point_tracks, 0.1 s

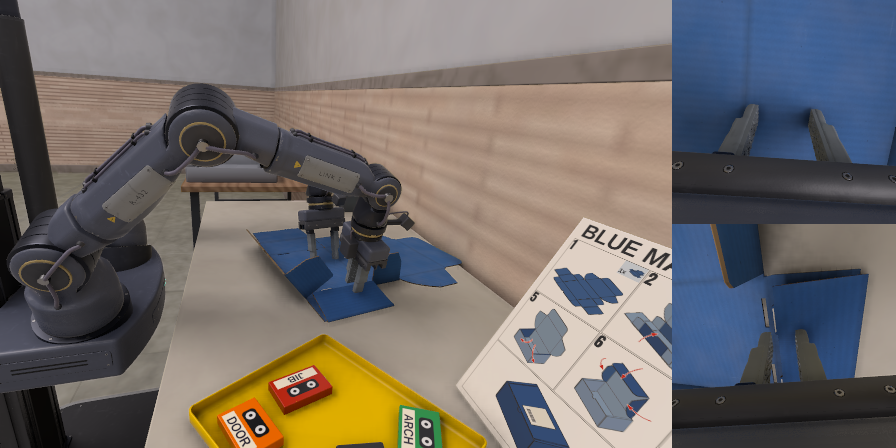R 39 123 785, -17 86 49, 45 51 -74, 22. L -29 82 945, 7 99 8, -88 10 -46, 50. Base. Camera 397, 6 -95 -32
0: (365.2, 233.2, 0.727)
1: (348.9, 274.8, 0.801)
2: (358.5, 287.2, 0.770)
10: (320.1, 208.1, 0.936)
11: (311.1, 257.0, 0.929)
12: (335.6, 253.1, 0.962)
base: (0.000, 0.000, 0.000)

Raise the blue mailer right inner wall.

0: (366.3, 229.9, 0.722)
1: (350.3, 272.8, 0.795)
2: (360.2, 284.9, 0.764)
10: (319.2, 215.5, 0.941)
11: (309.8, 264.0, 0.936)
12: (334.3, 260.0, 0.968)
